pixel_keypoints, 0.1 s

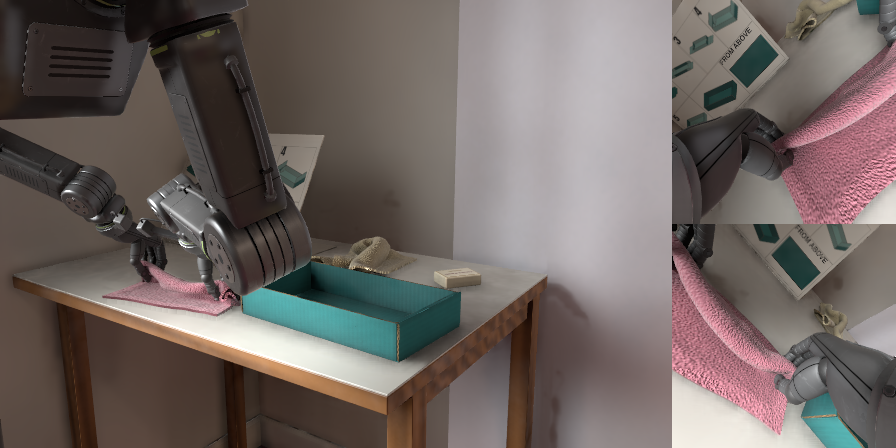R -198 122 1027, 2 98 20, 47 -19 87, 4, tips 14 38 100, 18 53 104, 4 54 104, -11 53 102, -23 55 92. L -353 102 1136, 1 98 20, -58 17 -80, 4, tips 14 -37 100, 16 -53 104, 4 -54 103, -11 -53 103, -23 -55 92. Base. Camera 1082, -1 -98 -20

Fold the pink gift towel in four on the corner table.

R378503496379608498386603494t505529480i499477490m500488496r500497500l500497500 L307486498308581500315578496t504471480i500522491m500510496r500502500l500502500 B500500500
